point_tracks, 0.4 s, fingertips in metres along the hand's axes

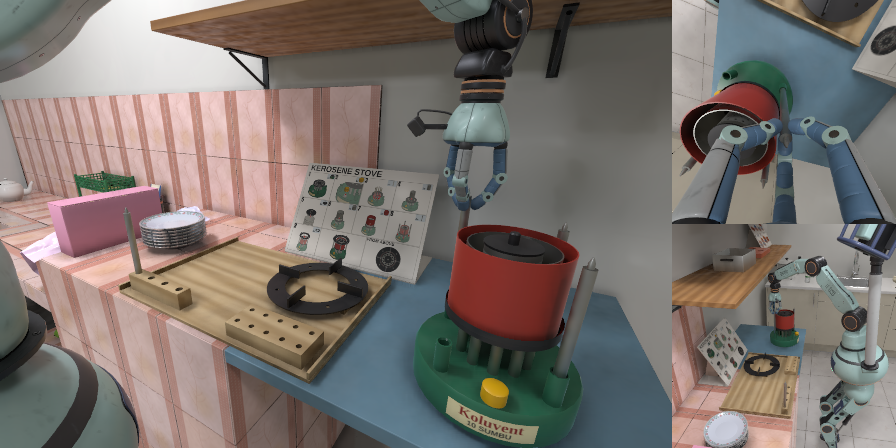R 213 -38 516, -1 95 32, 63 -25 73, 9, tips 0 -11 146, 11 8 146, -11 8 146. Base. Camera 406, 1 -95 -32
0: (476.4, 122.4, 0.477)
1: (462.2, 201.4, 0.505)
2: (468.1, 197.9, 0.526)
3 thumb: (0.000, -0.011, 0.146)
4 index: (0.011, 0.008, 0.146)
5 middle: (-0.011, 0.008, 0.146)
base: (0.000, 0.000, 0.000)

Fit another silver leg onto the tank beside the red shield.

0: (475.4, 129.8, 0.479)
1: (462.3, 207.4, 0.511)
2: (466.3, 204.8, 0.525)
3 thumb: (0.000, -0.008, 0.145)
4 index: (0.003, 0.005, 0.143)
5 middle: (-0.004, 0.006, 0.143)
